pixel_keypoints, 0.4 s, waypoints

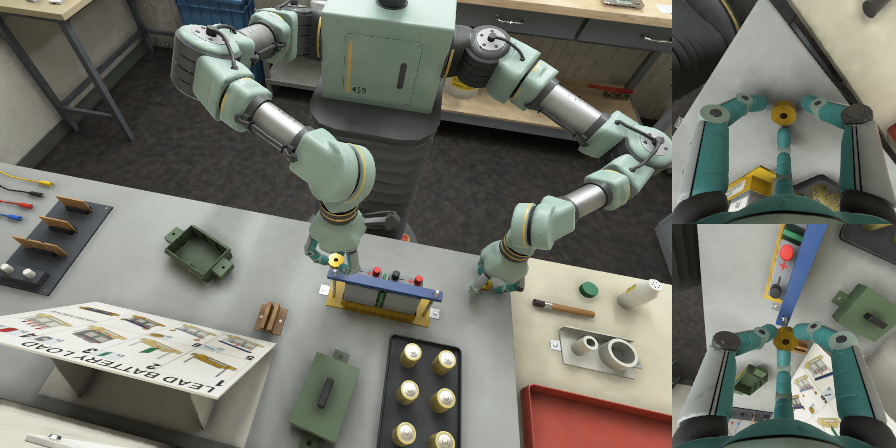R 1 66 684, -2 57 82, -41 74 -53, 22, tips 0 -17 146, 17 10 146, -18 10 146. L 350 138 840, -2 57 82, 89 39 -25, 46, tips 0 31 146, 26 -15 146, -27 -16 146. Base. Camera 776, 2 -57 -82

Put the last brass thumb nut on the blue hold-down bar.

R501496500503541494497559506t500509496i487493494m514494494 L669549500659594502637580498t500491500i494503500m505503500 B500500500
